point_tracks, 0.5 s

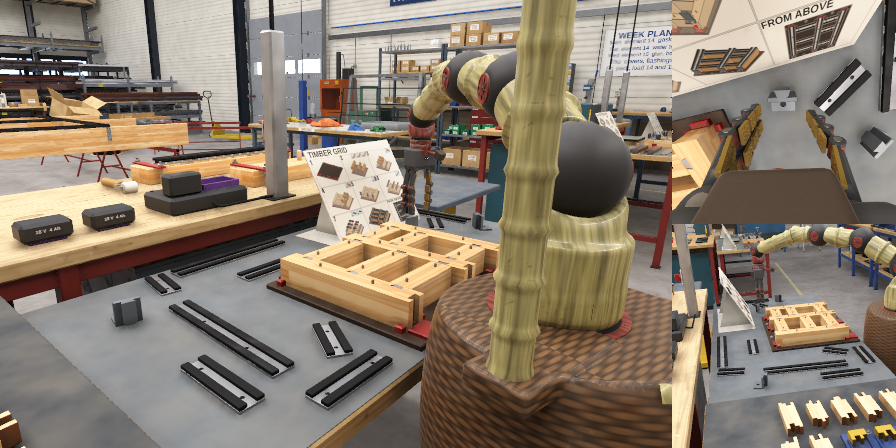R 253 -56 1470, 0 96 27, 80 -17 58, 68. Base. Camera 436, 0 -96 -27
0: (418.7, 166.2, 1.437)
1: (406.8, 206.8, 1.445)
2: (426.7, 202.7, 1.496)
base: (0.000, 0.000, 0.000)

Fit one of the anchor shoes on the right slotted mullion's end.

0: (417.4, 178.2, 1.447)
1: (405.6, 218.5, 1.454)
2: (425.4, 214.1, 1.505)
